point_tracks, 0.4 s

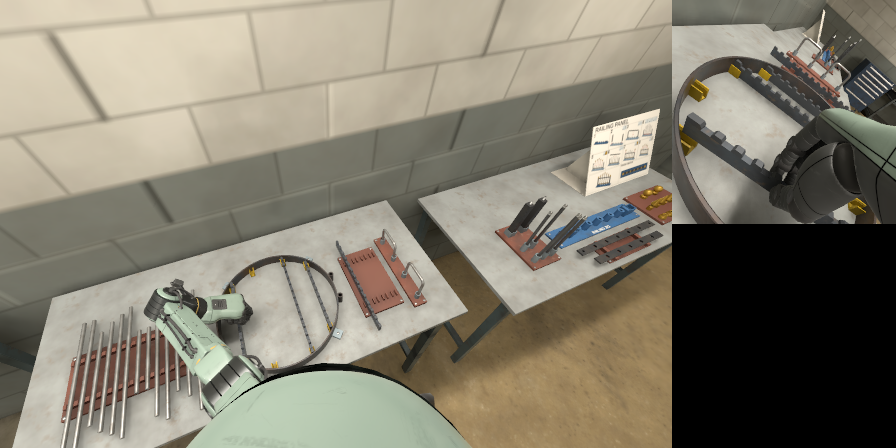R -321 306 942, 4 66 75, 93 -30 22, 3, tips 19 44 148, 31 66 150, 7 66 150, -14 51 67. Head -3 49. Camera 956, 0 -66 -75
0: (225.0, 299.8, 0.852)
1: (233.4, 317.9, 0.940)
2: (240.3, 315.3, 0.945)
3: (0.019, 0.044, 0.148)
4: (0.031, 0.066, 0.150)
5: (0.007, 0.066, 0.150)
6: (-0.014, 0.051, 0.067)
head: (-0.056, 0.849)

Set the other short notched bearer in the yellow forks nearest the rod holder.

0: (223.0, 300.9, 0.852)
1: (231.8, 318.7, 0.941)
2: (238.1, 316.4, 0.945)
3: (0.022, 0.063, 0.141)
4: (0.029, 0.056, 0.146)
5: (0.007, 0.057, 0.145)
